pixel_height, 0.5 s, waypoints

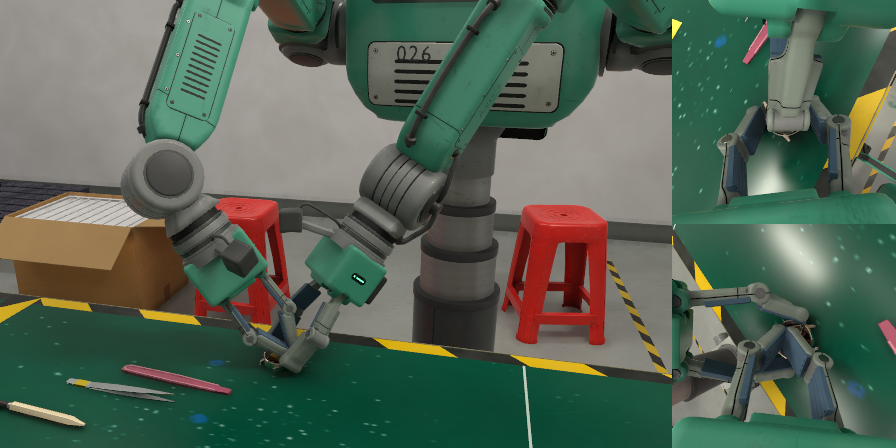R -54 324 574, 57 82 -8, -79 52 -32, 0. L -55 329 576, -59 77 -25, -39 0 92, 41. Camera 347, 0 31 95, 100 0 0

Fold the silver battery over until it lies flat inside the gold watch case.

R268307065500500500500 L284348016500500500495
